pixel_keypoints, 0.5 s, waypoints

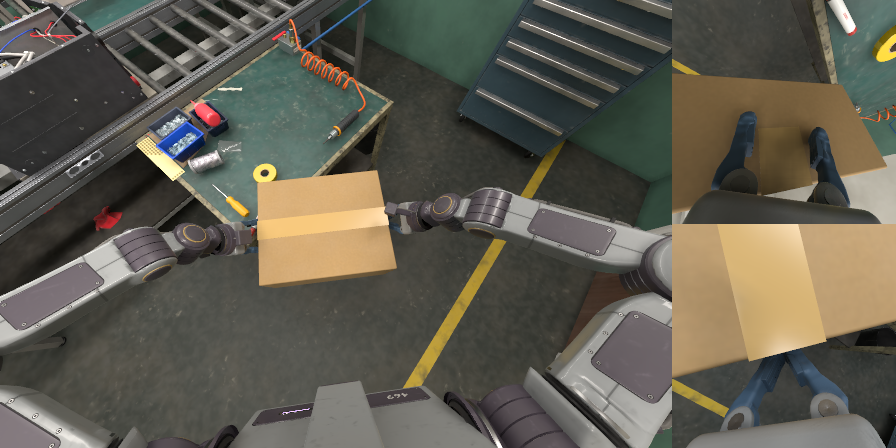R 139 -9 596, -51 8 86, -11 -99 2, 0. L -203 31 581, 44 -3 90, -11 -99 2, 58. Base. Camera 1444, 0 -36 -93

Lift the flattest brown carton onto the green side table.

R587483494548496492547485492 L382520496423490494426536495 B554458540
